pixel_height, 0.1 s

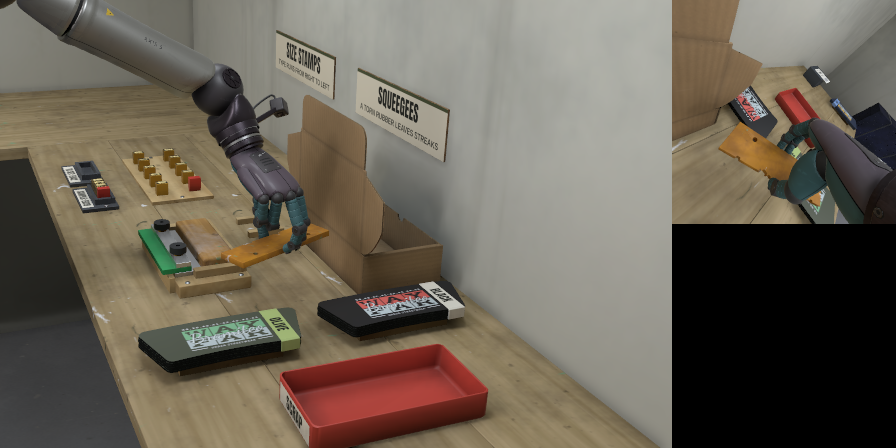R -66 500 1184, 1 100 0, 74 -1 -67, 43, tips 15 15 124, 24 73 126, 7 73 125, -10 43 56, -22 42 51. Base. Camera 631, 1 37 93, 100 -4 0

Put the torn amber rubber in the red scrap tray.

R303256132499514500485t501518497i498491498m500491498r500500500l501499501
